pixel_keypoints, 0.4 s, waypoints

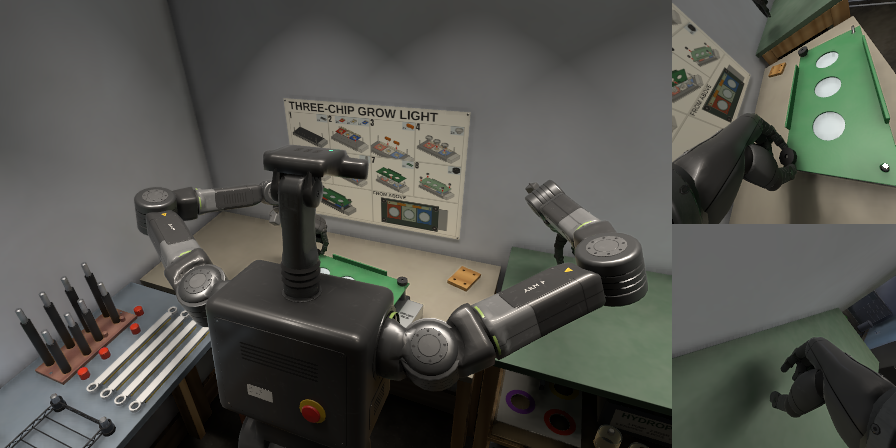R 589 91 1154, 7 84 54, 99 -11 4, 20, tips 15 22 124, 15 72 126, 6 43 74, -10 40 66, -21 39 60. L -60 79 1358, 7 84 54, -100 6 4, 13, tips 15 -28 124, 15 -66 126, 6 -44 64, -10 -42 58, -21 -41 52. Base. Camera 896, -7 -84 -54

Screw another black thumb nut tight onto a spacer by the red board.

R742492500726554500739552500t499500500i500499500m500500500r500500500l500500500 L475488499476537503481541495t499493498i501508498m500500500r500501500l500501500 B499500500
